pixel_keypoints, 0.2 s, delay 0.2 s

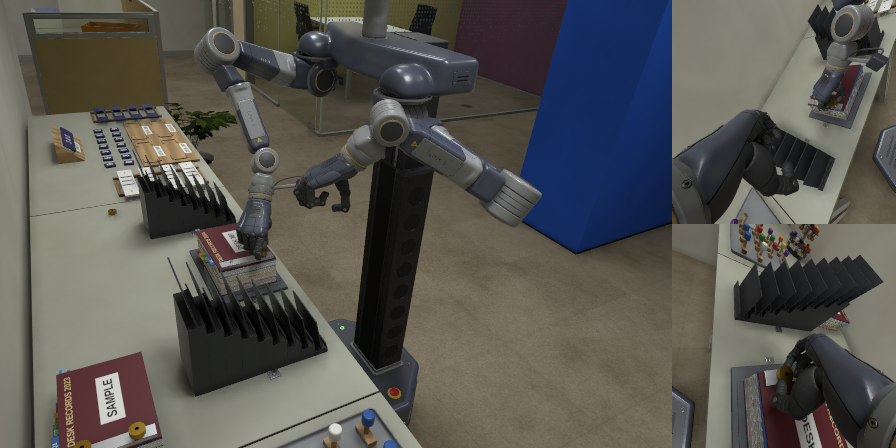R -191 80 1248, -5 87 49, -12 48 -87, 9, tips 18 29 107, 18 63 108, 6 44 68, -9 40 61, -21 39 55. L -29 -25 1009, -7 86 50, 99 12 -7, 23, tips 17 -20 106, 17 -73 108, 6 -43 74, -10 -40 66, -21 -39 60. Base. Camera 795, 6 -87 -49

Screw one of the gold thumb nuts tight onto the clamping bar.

R424483501428543495421546508t500506497i501493497m500500496r499501496l500501498 L488400500496482500473478500t499500500i500500500m500500499r500500500l500500500 B500500500
